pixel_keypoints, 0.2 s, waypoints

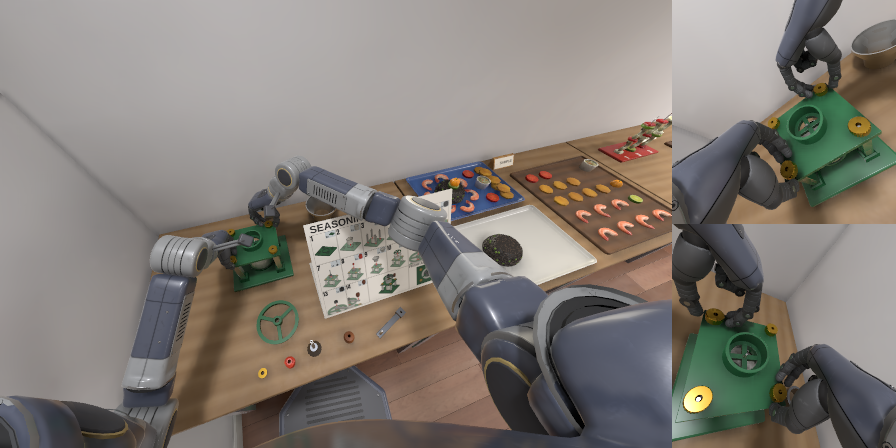R -214 -5 706, 0 62 79, -97 -19 15, 30, tips 15 24 124, 24 69 126, 6 69 126, -10 40 65, -22 39 60. L -293 97 626, 1 62 79, 32 74 -59, 30, tips 15 -24 124, 24 -69 125, 6 -69 125, -10 -41 64, -22 -40 57. Base. Camera 692, 0 -62 -79

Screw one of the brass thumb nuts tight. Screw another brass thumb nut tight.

R420455500440496505422496494t500499500i500500500m500501500r500500499l500500500 L376512501397558508393541495t500500500i500499500m500501500r500501502l500500502 B500500500
